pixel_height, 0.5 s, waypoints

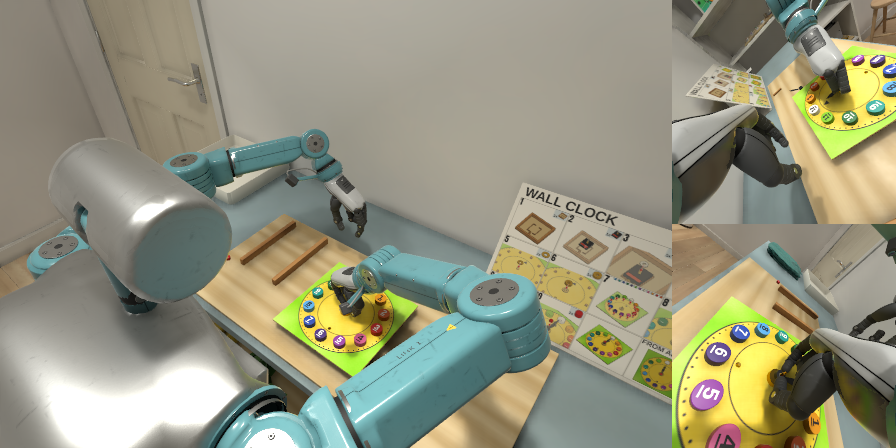R -7 750 640, 0 100 0, -53 0 85, 3, tips 18 33 106, 18 58 107, 6 45 63. L 4 676 822, 0 100 0, -82 0 57, 19, tips 15 -23 124, 15 -71 125, 6 -43 74. Base. Camera 801, -3 62 78, 100 4 0

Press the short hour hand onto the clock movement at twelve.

R347307050500500500498t501507497i502492496m500500500 L349228125500500500501t500500500i500501500m500500500 B500500500
